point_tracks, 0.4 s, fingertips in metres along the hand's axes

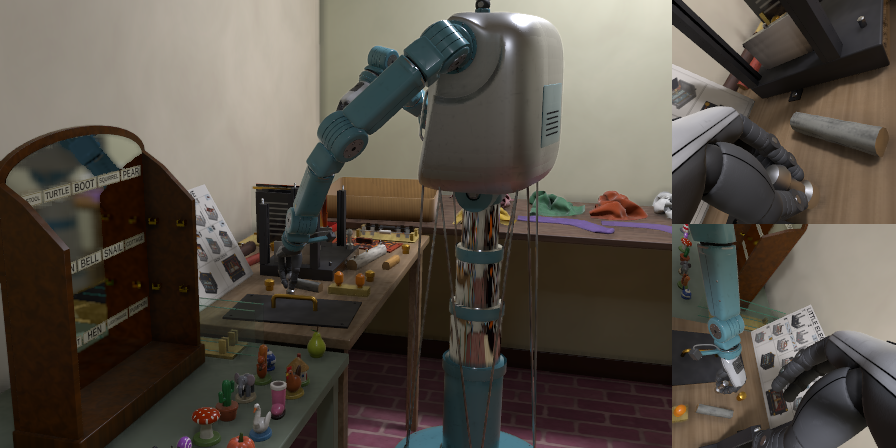R 49 -255 2109, 0 98 21, -86 10 -50, 40, tips 15 20 125, 23 74 126, 6 74 125. L -124 161 2070, 0 98 22, 48 19 -86, 6, tips 15 -34 124, 24 -56 126, 6 -55 125. Base. Camera 644, 0 -98 -22
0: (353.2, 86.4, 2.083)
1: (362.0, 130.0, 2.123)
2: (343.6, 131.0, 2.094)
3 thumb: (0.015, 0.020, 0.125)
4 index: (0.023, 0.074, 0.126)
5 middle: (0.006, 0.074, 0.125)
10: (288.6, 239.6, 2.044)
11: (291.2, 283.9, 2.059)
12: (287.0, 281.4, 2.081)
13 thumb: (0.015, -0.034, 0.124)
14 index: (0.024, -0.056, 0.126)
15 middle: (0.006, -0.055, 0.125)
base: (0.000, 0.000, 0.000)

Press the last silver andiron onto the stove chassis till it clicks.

0: (353.2, 86.4, 2.083)
1: (362.0, 130.1, 2.123)
2: (343.6, 131.0, 2.094)
3 thumb: (0.015, 0.019, 0.125)
4 index: (0.023, 0.075, 0.126)
10: (290.1, 226.7, 2.038)
11: (292.2, 270.9, 2.056)
12: (289.1, 269.1, 2.073)
13 thumb: (0.016, -0.042, 0.122)
14 index: (0.023, -0.051, 0.124)
15 middle: (0.006, -0.052, 0.123)
